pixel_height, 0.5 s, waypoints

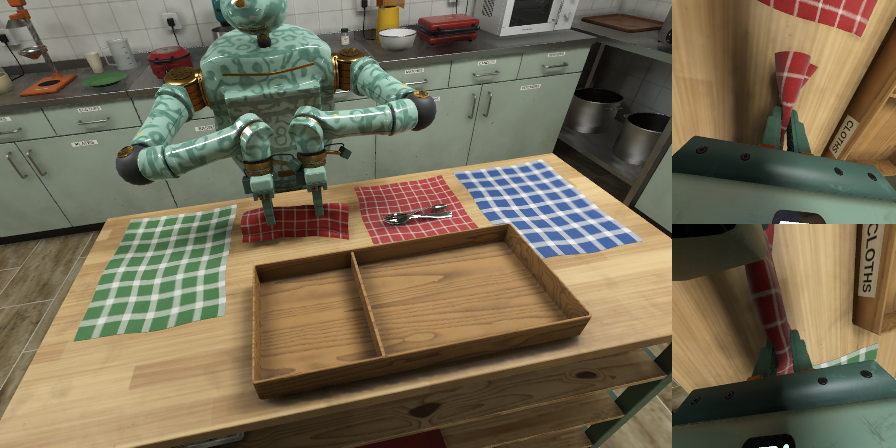R -196 539 694, 5 98 -20, 17 -20 -96, 19. L -75 539 718, 4 98 -19, 16 -20 -97, 10. Base. Camera 606, -4 63 77, 100 6 0

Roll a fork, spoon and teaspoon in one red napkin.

R270221063488500498496 L319213064487499498498 B500500500
